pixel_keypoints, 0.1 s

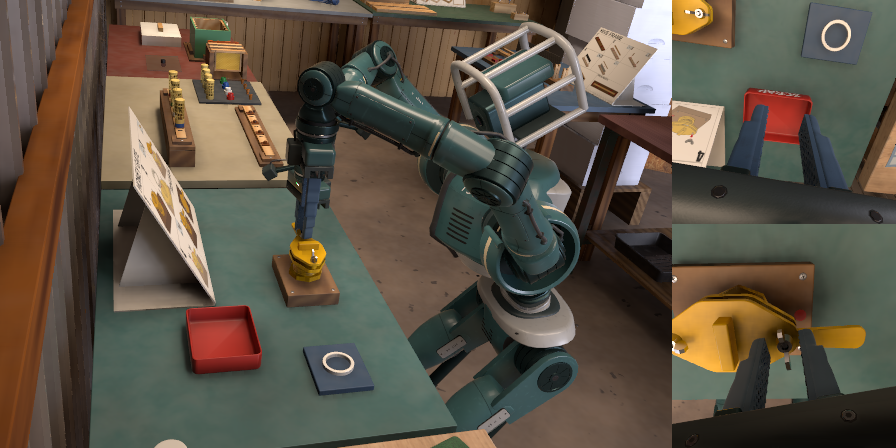R -69 11 1430, -12 88 46, -47 -46 76, 26. L -46 -33 1136, -11 88 46, 18 48 -86, 28. Base. Camera 787, 12 -88 -46

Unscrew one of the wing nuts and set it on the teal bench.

R473431502471515502462501502 L479370500
